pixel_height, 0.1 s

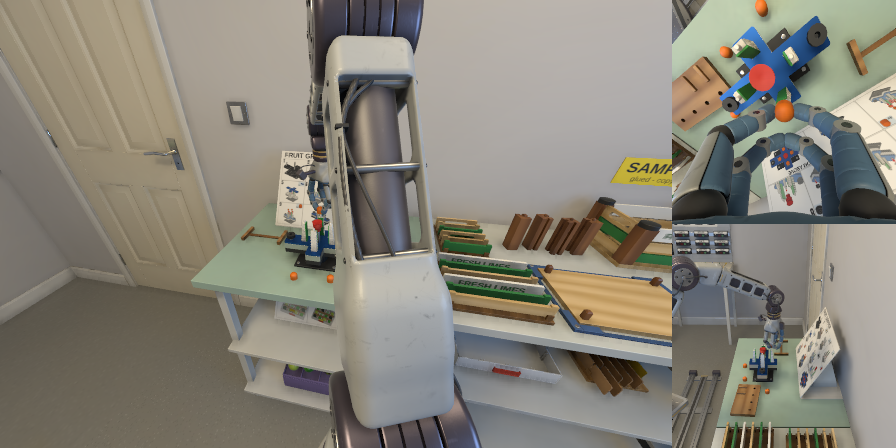R -35 341 674, 0 100 0, -69 0 72, 15, tips 18 -15 146, 18 16 146, -18 5 143, -18 -4 143. Base. Head -52 31. Camera 511, 0 51 86, 100 0 0

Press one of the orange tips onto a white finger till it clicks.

R324206169500500500486t500525487i499463480m500476485r500524485 B500500500
